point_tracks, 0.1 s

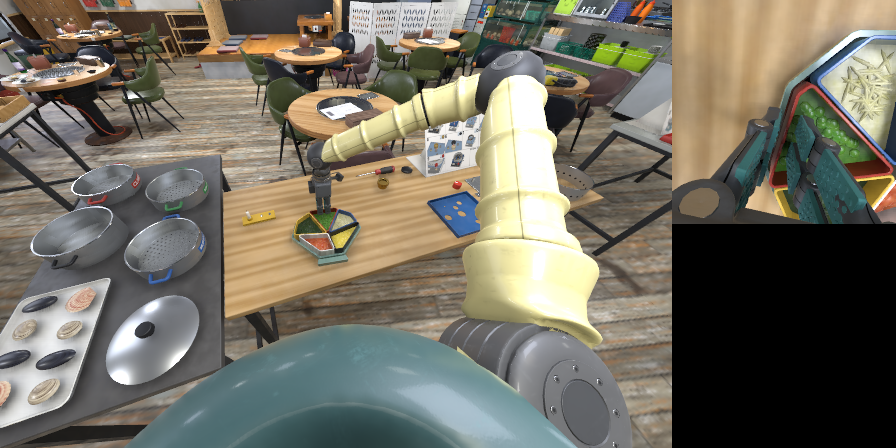R -50 -64 892, 0 66 75, 19 73 -65, 18. Camera 685, 0 -66 -75
0: (321.0, 182.8, 0.802)
1: (321.8, 203.6, 0.904)
2: (323.2, 210.2, 0.880)

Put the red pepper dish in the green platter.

0: (321.4, 175.8, 0.771)
1: (321.4, 194.8, 0.886)
2: (324.5, 208.5, 0.836)
